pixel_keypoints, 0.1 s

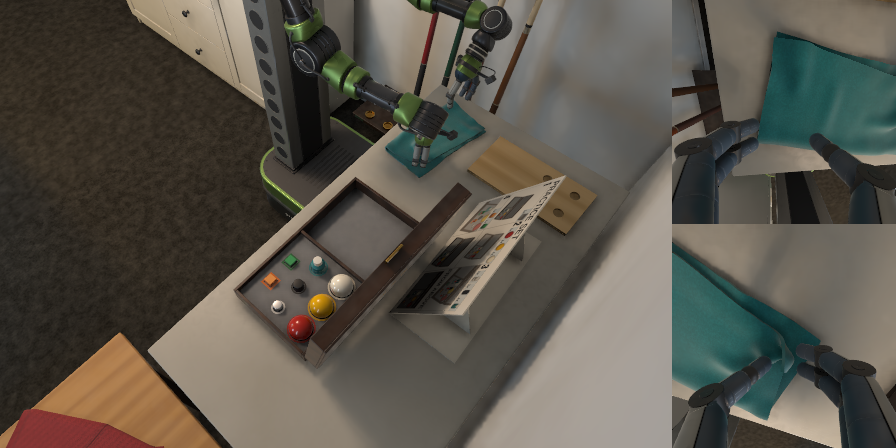R 244 -197 1356, 2 51 86, -21 85 -49, 26, tips 0 -22 145, 12 21 146, -12 21 147. L 374 -382 1430, -5 56 82, -73 54 -42, 54, tips 0 37 145, 12 -35 146, -12 -35 147. Base. Camera 1120, -3 -50 -86

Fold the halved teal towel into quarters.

R588355500583390498582405502t500505500i500495500m500495500 L632263500t500500500i500500500m500499500 B500500500
